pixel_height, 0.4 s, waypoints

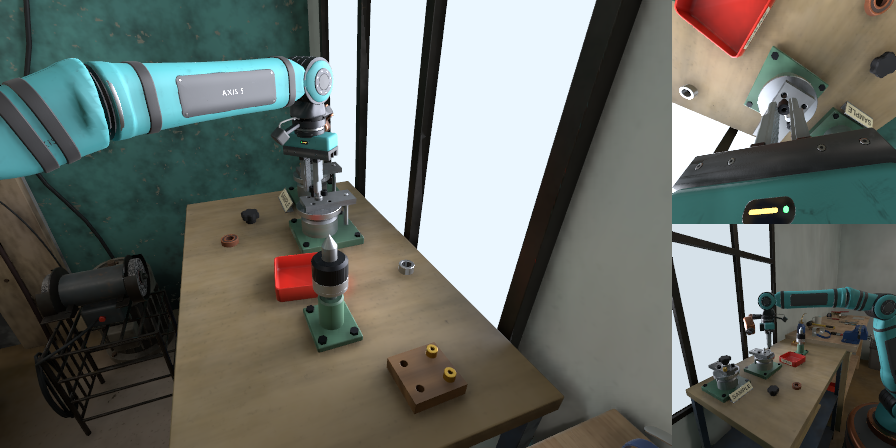R -58 307 721, 0 100 0, -90 0 43, 15. Camera 437, -1 49 87, 100 1 0

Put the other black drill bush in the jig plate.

R311193111500500500485
